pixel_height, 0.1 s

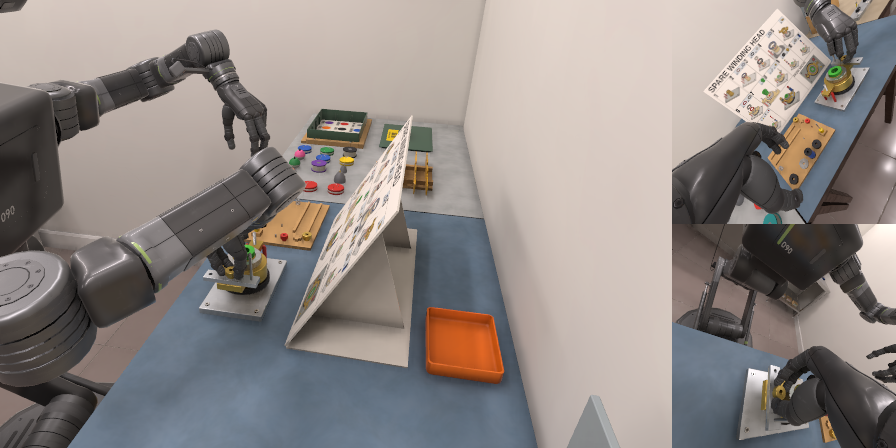R -160 450 626, 6 99 12, -82 -2 57, 14, tips 15 30 125, 24 59 126, 6 59 126, -10 40 66, -21 39 60. L -192 371 976, 0 100 0, -82 0 57, 61, tips 15 -9 124, 24 -85 126, 6 -85 125, -10 -40 66, -21 -40 59. Base. Camera 533, 2 50 87, 100 -3 0

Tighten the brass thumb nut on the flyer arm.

R229267083500512499486t501512497i499498498m500496497r500500498l500500498 L243147161t500500500i500500500m500500500r500500499l499500499
